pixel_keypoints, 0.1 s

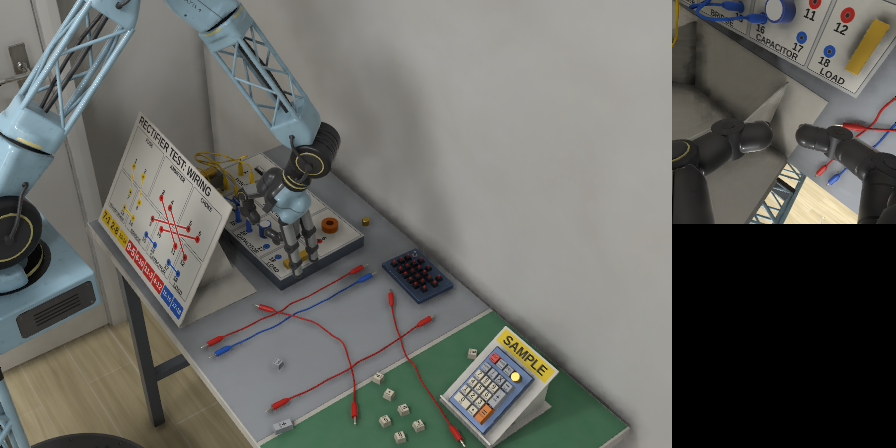R -160 8 1820, -44 53 72, 73 68 -6, 19, tips 0 -22 157, 30 124 157, 0 20 160, -30 125 157. Base. Camera 1358, 1 -76 -65

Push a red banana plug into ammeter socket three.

R447467496420506496429523494t500500500i500500500m500500500r500500500 B500500500
